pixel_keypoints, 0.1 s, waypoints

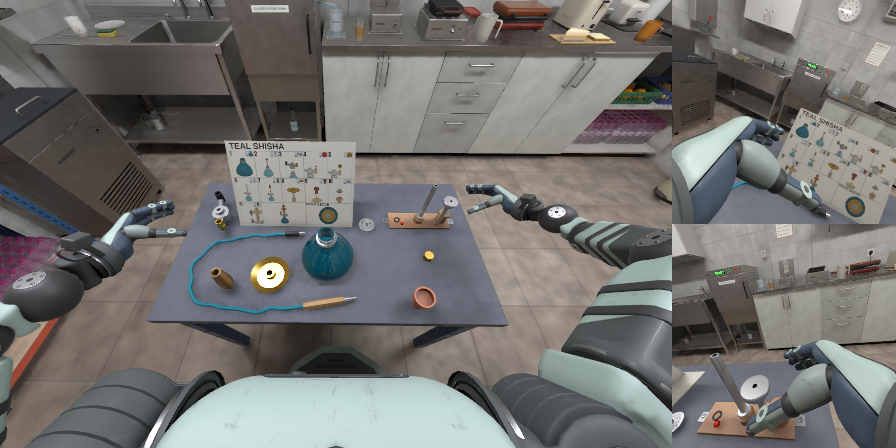R 412 -76 686, -81 11 58, 28 -79 55, 81, tips 13 -10 103, 18 89 104, 3 90 105, -11 90 102. L -337 -12 466, 73 -25 63, 63 61 -48, 81, tips 13 10 103, 18 -89 104, 3 -89 105, -11 -90 102. Base. Head 0 55. Camera 1406, 0 -57 -82

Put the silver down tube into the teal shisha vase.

R682449504633479505632444505 L258514502346513502332470502 B500500500
